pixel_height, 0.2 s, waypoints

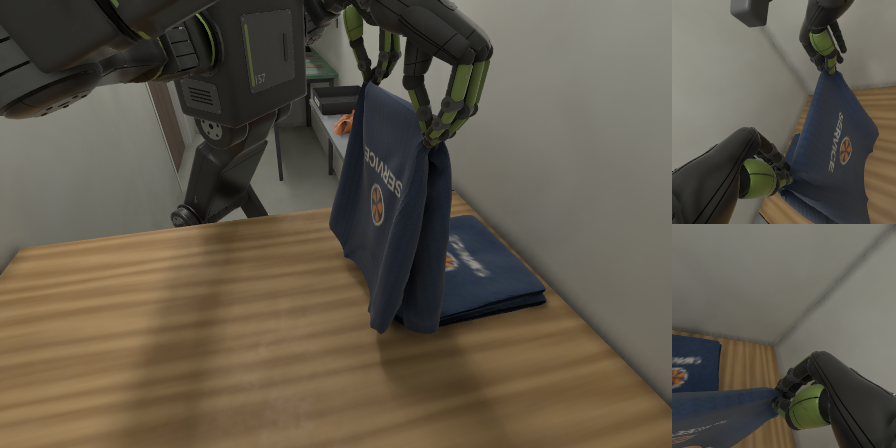R 109 134 339, 5 100 -2, 93 -5 -36, 0, tips 19 42 123, 23 57 127, 8 49 127, -12 47 121, -28 50 109. L 55 133 561, 6 100 -2, -90 6 44, 0, tips 14 -47 124, 16 -62 127, 4 -59 126, -12 -48 120, -28 -53 109. Base. Camera 547, 1 62 78, 100 -2 0

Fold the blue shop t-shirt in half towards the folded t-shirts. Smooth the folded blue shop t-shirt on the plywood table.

R419129413500502501500t500530484i496477490m497488494r500501500l500500500 L360075413500503500500t505467482i503525491m501512495r500500500 B507501511
